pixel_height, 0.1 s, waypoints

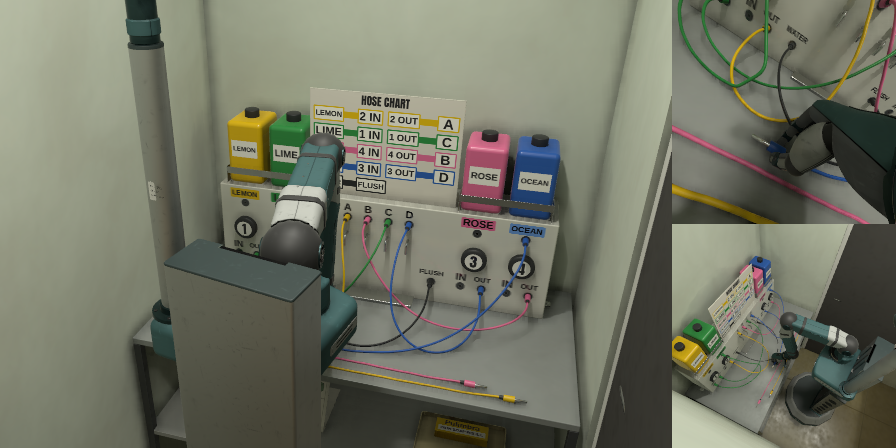R -40 1058 1402, -18 98 7, 39 0 92, 4, tips 15 33 123, 16 59 124, 7 45 64. Base. Camera 1072, 0 45 89, 100 -1 0

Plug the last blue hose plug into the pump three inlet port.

R317340012508521514496t501507498i501494498m500500500 B500500500
